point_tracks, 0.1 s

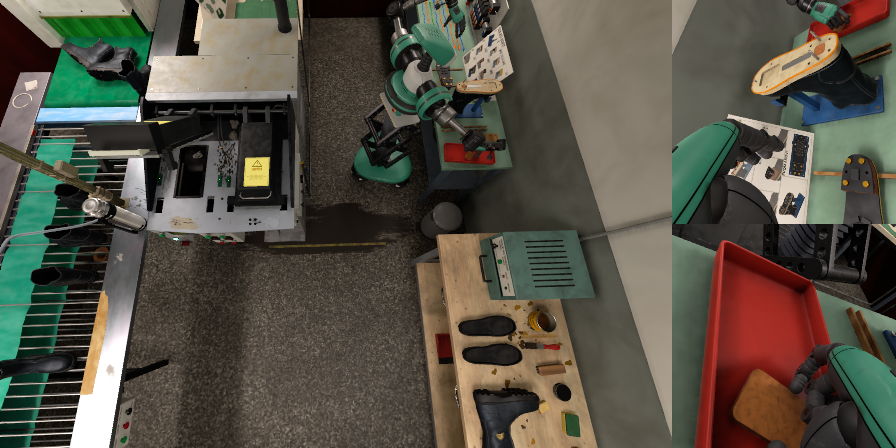R 959 -498 1885, -2 27 96, -84 -52 13, 28, tips 16 18 106, 16 77 107, 6 44 68, -10 40 61, -21 40 55. L 743 -1243 1693, 16 16 97, -61 -76 23, 96, tips 15 12 123, 21 -105 125, 4 -106 125, -12 -107 121, -28 -104 102. Base. Camera 2448, 1 -27 -96
0: (478.0, 144.2, 1.769)
1: (471.9, 155.1, 1.882)
2: (465.9, 151.9, 1.888)
3: (0.016, 0.018, 0.106)
4: (0.016, 0.077, 0.107)
5: (0.006, 0.044, 0.068)
6: (-0.010, 0.040, 0.061)
7: (-0.021, 0.040, 0.055)
10: (455.9, 12.1, 1.576)
11: (444.2, 24.4, 1.706)
12: (457.0, 35.1, 1.680)
13: (0.015, 0.012, 0.123)
14: (0.021, -0.105, 0.125)
15: (0.004, -0.106, 0.125)
16: (-0.012, -0.107, 0.121)
17: (-0.028, -0.104, 0.102)
base: (0.000, 0.000, 0.000)

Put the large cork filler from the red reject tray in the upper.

0: (477.9, 144.2, 1.769)
1: (470.9, 154.6, 1.882)
2: (466.7, 152.4, 1.886)
3: (0.016, 0.020, 0.107)
4: (0.017, 0.073, 0.106)
5: (0.006, 0.044, 0.066)
6: (-0.010, 0.041, 0.059)
7: (-0.021, 0.041, 0.053)
10: (456.0, 12.2, 1.576)
11: (444.3, 24.4, 1.706)
12: (457.1, 35.1, 1.680)
13: (0.015, 0.013, 0.123)
14: (0.021, -0.105, 0.124)
